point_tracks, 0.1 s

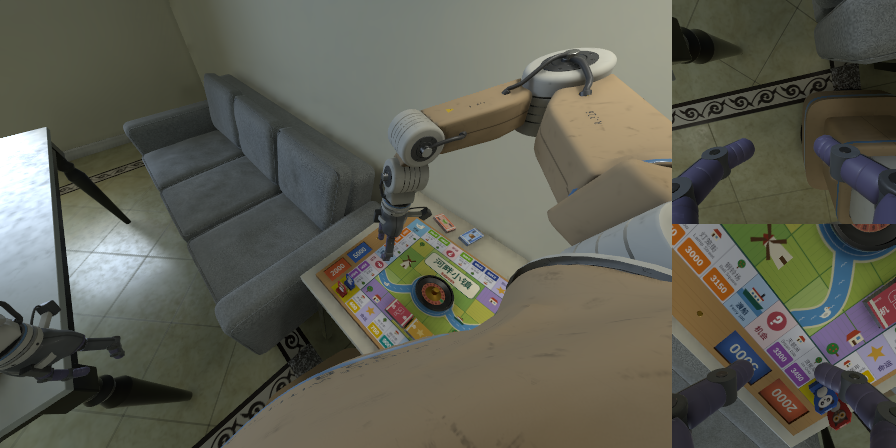R 126 57 601, -1 63 77, 0 77 -63, 44, tips 0 -31 146, 0 30 147. L -484 283 458, 0 63 77, 87 -39 31, 43, tips 0 30 146, 0 -30 147. Base. Camera 640, 0 -63 -78
0: (391.1, 214.6, 0.509)
1: (380.4, 234.6, 0.622)
2: (383.5, 254.6, 0.581)
3: (0.000, -0.031, 0.146)
4: (0.000, 0.030, 0.147)
10: (37.9, 350.0, 0.365)
11: (116.5, 352.5, 0.468)
12: (79.3, 370.5, 0.448)
13: (0.000, 0.030, 0.146)
14: (0.000, -0.030, 0.147)
base: (0.000, 0.000, 0.000)

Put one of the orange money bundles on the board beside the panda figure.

0: (408.7, 204.7, 0.529)
1: (400.1, 226.4, 0.640)
2: (394.4, 243.6, 0.603)
3: (0.000, -0.030, 0.146)
4: (0.000, 0.031, 0.146)
10: (37.8, 350.0, 0.365)
11: (116.5, 352.5, 0.468)
12: (79.2, 370.6, 0.448)
